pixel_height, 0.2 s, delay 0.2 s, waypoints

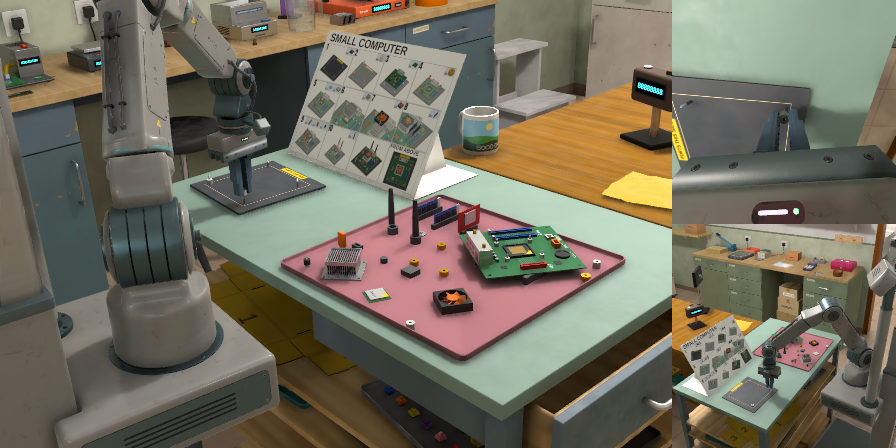R -218 583 1489, 0 100 1, -69 0 -72, 11. Base. Camera 626, -2 41 91, 100 6 0

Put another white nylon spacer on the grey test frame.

R242191034500500500489 B500500500
